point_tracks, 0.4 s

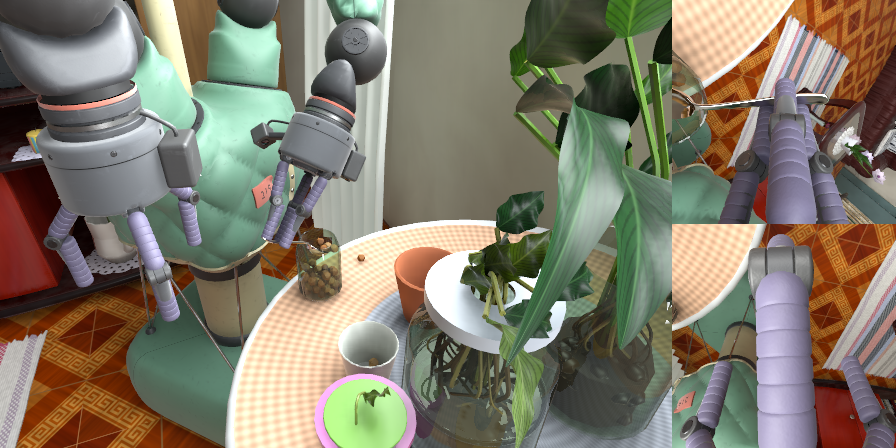R -166 49 403, 3 83 56, -43 51 -74, 102. L -70 13 556, -39 92 1, -8 -2 -100, 14. Camera 451, -3 -83 -55
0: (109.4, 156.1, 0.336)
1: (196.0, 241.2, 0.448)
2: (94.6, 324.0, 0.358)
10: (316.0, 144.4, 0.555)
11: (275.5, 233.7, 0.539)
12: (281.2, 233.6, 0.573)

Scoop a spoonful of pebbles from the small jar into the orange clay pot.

0: (109.4, 155.8, 0.337)
1: (196.0, 241.0, 0.448)
2: (94.6, 323.7, 0.358)
10: (312.4, 139.3, 0.547)
11: (273.9, 230.4, 0.541)
12: (277.5, 230.1, 0.561)
